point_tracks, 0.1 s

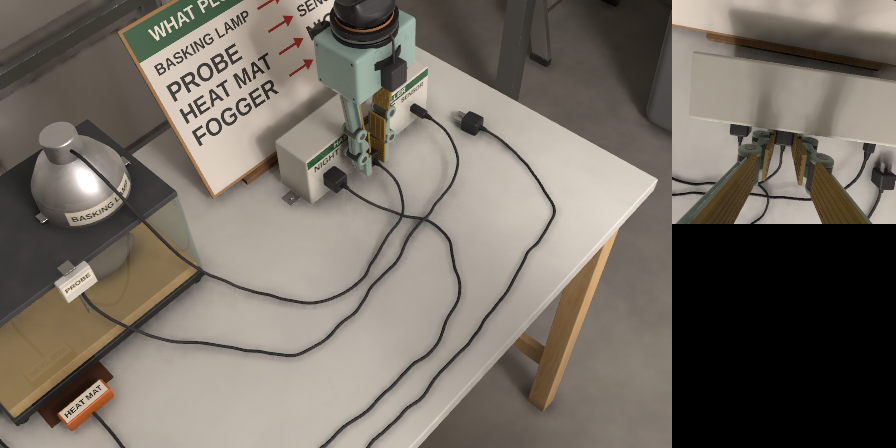R 53 -110 1204, 7 62 78, 69 -59 41, 26. Camera 943, -6 -61 -79
0: (366.8, 94.3, 1.110)
1: (359.4, 160.3, 1.195)
2: (379.2, 143.9, 1.214)

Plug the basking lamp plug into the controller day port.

0: (361.7, 91.1, 1.115)
1: (356.4, 154.0, 1.203)
2: (370.7, 142.4, 1.217)
